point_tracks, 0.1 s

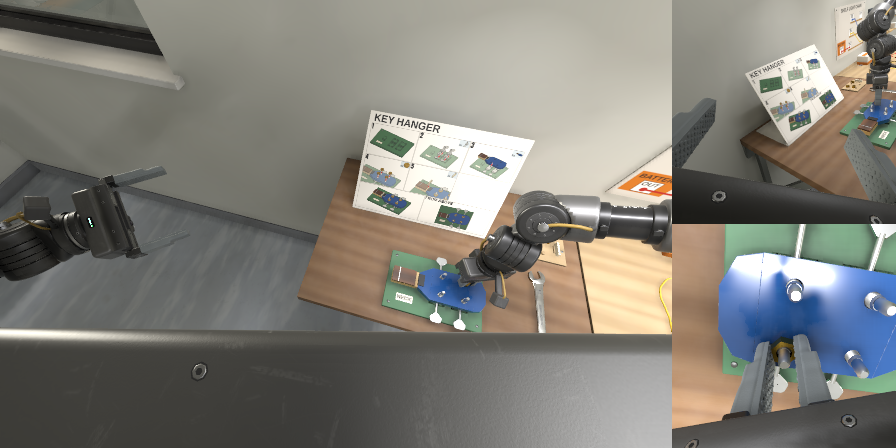R 346 152 706, 0 50 87, -99 9 -5, 18. L -292 -37 470, 89 -36 29, 40 91 -7, 110. Base. Camera 745, 0 -50 -87
0: (488.9, 263.8, 0.602)
1: (473.3, 279.9, 0.707)
2: (459.2, 281.4, 0.705)
10: (89.4, 227.1, 0.435)
11: (181.4, 236.0, 0.465)
12: (155.2, 168.6, 0.475)
base: (0.000, 0.000, 0.000)

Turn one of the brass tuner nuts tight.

0: (489.0, 263.7, 0.602)
1: (476.4, 280.7, 0.706)
2: (456.2, 280.4, 0.706)
10: (89.3, 227.1, 0.435)
11: (181.3, 235.9, 0.465)
12: (155.1, 168.5, 0.474)
